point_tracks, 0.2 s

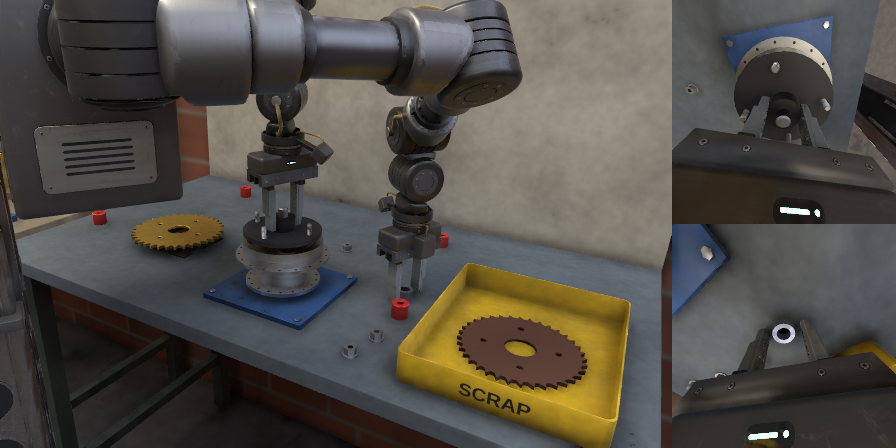R 123 116 972, -3 93 36, 78 -20 59, 45. L -90 -7 936, -3 93 37, -78 21 -59, 40. Base. Camera 471, 3 -93 -36
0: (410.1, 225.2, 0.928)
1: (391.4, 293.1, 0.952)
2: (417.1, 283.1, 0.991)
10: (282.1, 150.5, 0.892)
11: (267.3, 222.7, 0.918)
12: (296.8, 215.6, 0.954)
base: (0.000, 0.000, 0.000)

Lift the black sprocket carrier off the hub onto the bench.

0: (410.1, 225.1, 0.928)
1: (391.4, 293.0, 0.952)
2: (417.1, 283.1, 0.991)
10: (282.1, 135.4, 0.883)
11: (277.2, 206.5, 0.921)
12: (287.4, 204.2, 0.933)
